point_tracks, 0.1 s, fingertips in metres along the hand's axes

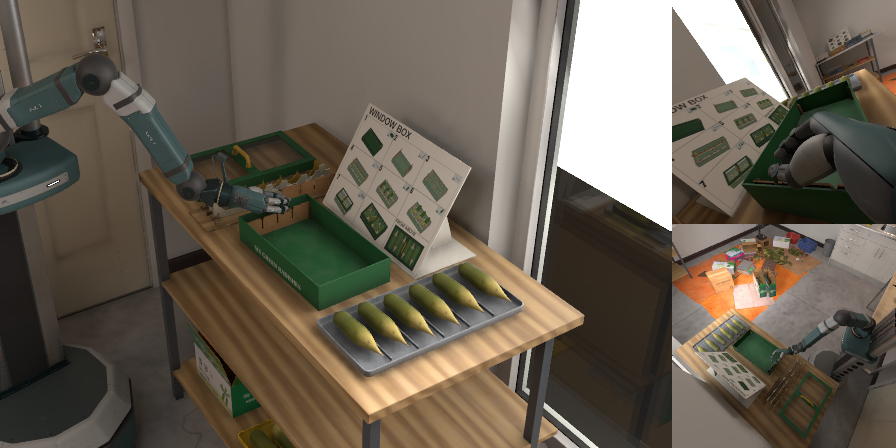R -135 -62 2429, 77 -1 63, 58 43 -69, 9, tips 16 35 124, 20 59 124, 5 58 124. Base. Camera 2199, 0 -84 -54
0: (243.1, 198.5, 2.353)
1: (279.1, 196.3, 2.439)
2: (285.2, 201.1, 2.419)
3 thumb: (0.016, 0.035, 0.124)
4 index: (0.020, 0.059, 0.124)
5 middle: (0.005, 0.058, 0.124)
base: (0.000, 0.000, 0.000)

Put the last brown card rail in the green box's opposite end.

0: (242.7, 190.6, 2.341)
1: (278.5, 188.4, 2.429)
2: (285.4, 193.6, 2.406)
3 thumb: (0.016, 0.033, 0.124)
4 index: (0.023, 0.060, 0.125)
5 middle: (0.006, 0.060, 0.125)
